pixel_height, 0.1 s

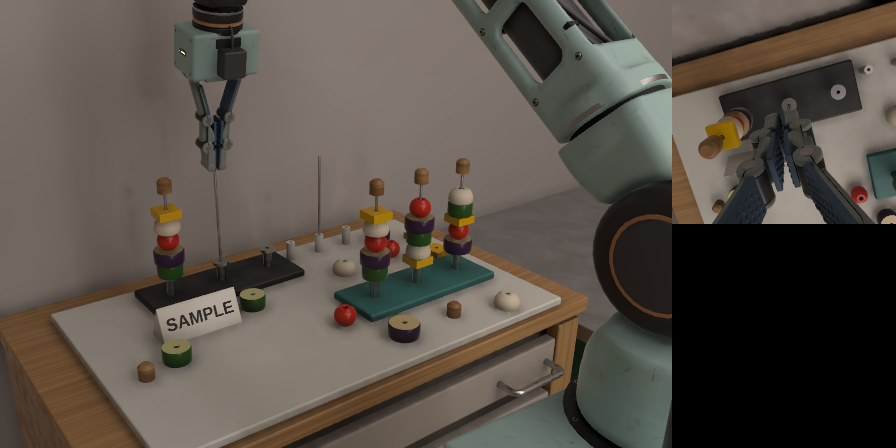R -169 301 1000, -11 98 15, 81 0 59, 2. Base. Camera 517, 0 37 93, 100 0 0

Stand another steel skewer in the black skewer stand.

R213158210500500500498 B500500500
